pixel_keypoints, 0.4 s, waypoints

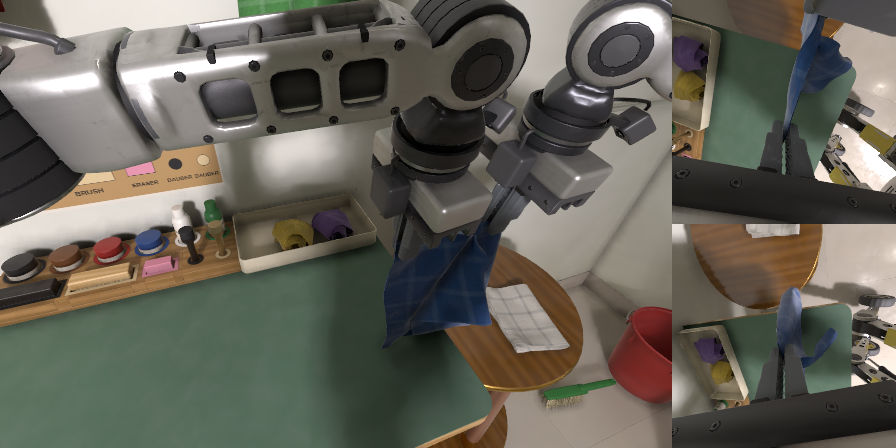R 196 -4 401, -8 66 75, 37 72 -59, 5. L 78 23 364, 0 64 77, 38 71 -59, 6. Base. Head -10 37. Camera 1265, 0 -80 -60

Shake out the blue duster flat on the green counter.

R718376485655487494669512486 L593407500575542505566521498 E500500
